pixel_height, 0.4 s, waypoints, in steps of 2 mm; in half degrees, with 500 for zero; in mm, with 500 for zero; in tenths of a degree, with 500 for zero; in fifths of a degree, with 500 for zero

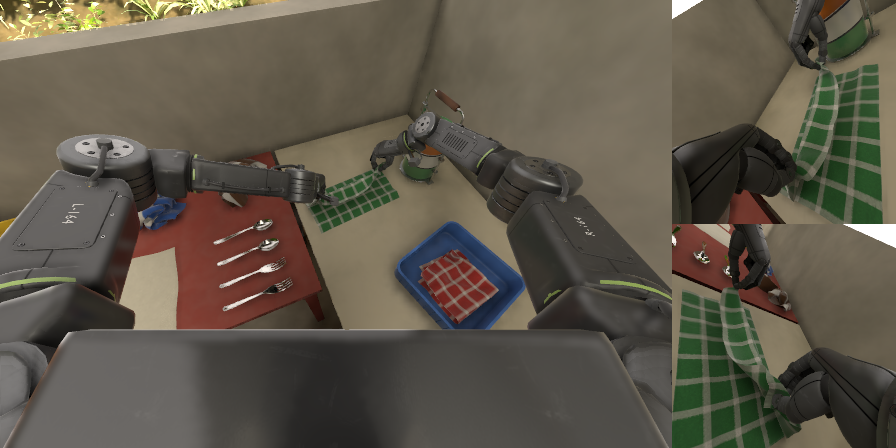R 144 551 529, -3 100 4, -92 -4 40, 0, tips 14 36 102, 19 48 105, 5 46 104, -8 36 47, -18 35 43. L -52 551 412, -2 100 4, -19 4 -98, 0, tips 15 -39 102, 20 -44 104, 6 -46 105, -9 -36 47, -18 -35 43. Base. Head 0 60. Camera 1436, 0 87 50, 100 0 0

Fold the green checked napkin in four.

R381177430497491498501t500511495i499492497m499494497r500499501l501499501 L322206429496509499501t500489495i498505498m499506496r500500500l501501501 B500500500 E501500
